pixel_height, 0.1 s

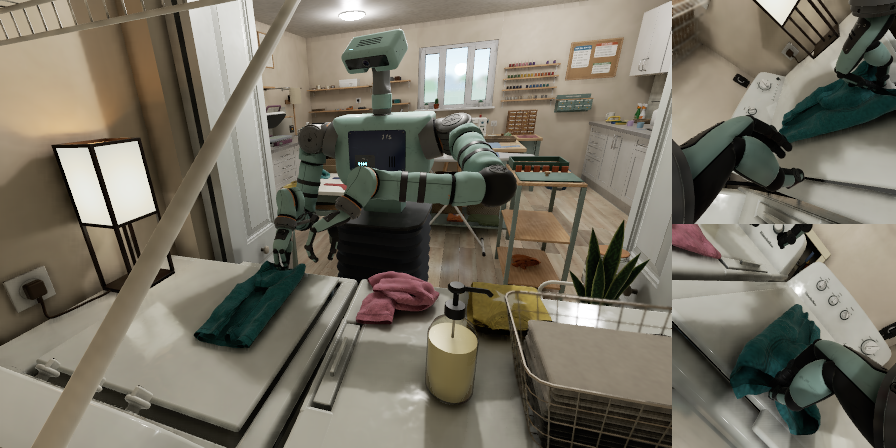R -172 440 830, -2 100 -5, -30 -5 -95, 0, tips 11 28 104, 17 36 103, 4 37 104. L -52 343 703, -11 98 -18, 92 17 37, 26, tips 13 -20 105, 18 -59 105, 3 -59 105. Base. Camera 470, -2 35 94, 100 6 0

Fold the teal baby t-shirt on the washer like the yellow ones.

R284266037500500500501t504524490i498487492m500494497 L321255126t500500500i500500500m500500500 B500500500
